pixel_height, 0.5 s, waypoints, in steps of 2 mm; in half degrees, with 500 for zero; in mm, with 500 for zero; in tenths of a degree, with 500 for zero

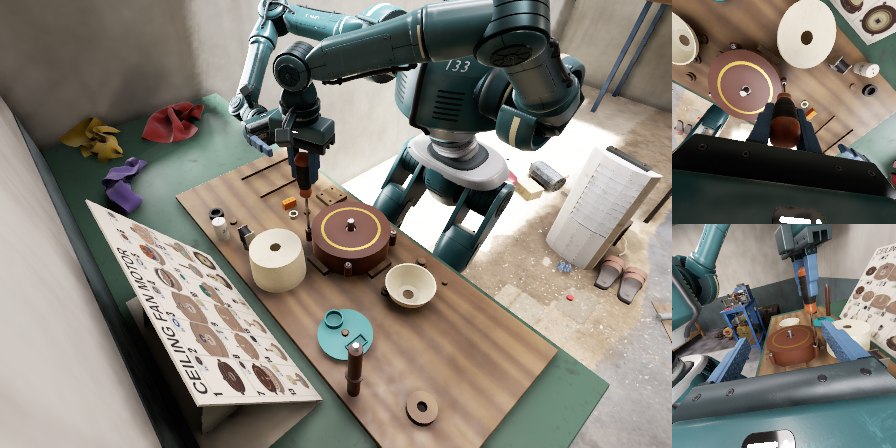R -115 475 742, 63 -1 -77, -77 0 -63, 100. L -66 446 584, -1 100 1, -89 -1 45, 29. Base. Camera 1485, -1 71 71, 100 1 0

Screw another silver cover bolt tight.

R288141505 L304174518498619500471 B500500500
